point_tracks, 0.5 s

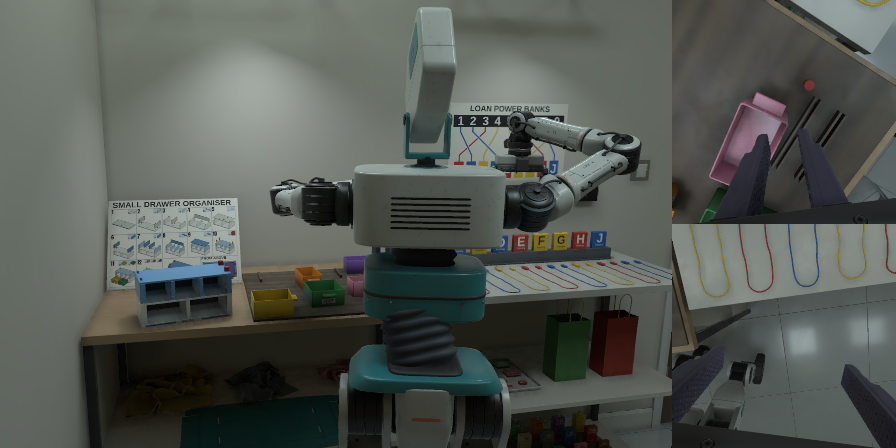R 526 -36 1699, -1 98 19, 100 2 -5, 128. L 141 136 1770, -1 98 18, 79 12 -61, 31. Base. Camera 1416, 1 -98 -19
0: (517.4, 169.6, 1.676)
1: (489.1, 210.2, 1.703)
2: (540.4, 211.0, 1.695)
10: (382.4, 229.0, 1.749)
11: (388.4, 269.0, 1.755)
12: (374.5, 266.2, 1.786)
base: (0.000, 0.000, 0.000)

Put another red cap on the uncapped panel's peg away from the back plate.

0: (517.5, 169.7, 1.676)
1: (489.1, 210.2, 1.703)
2: (540.4, 211.1, 1.695)
10: (402.1, 235.3, 1.766)
11: (407.9, 274.9, 1.774)
12: (393.7, 272.0, 1.804)
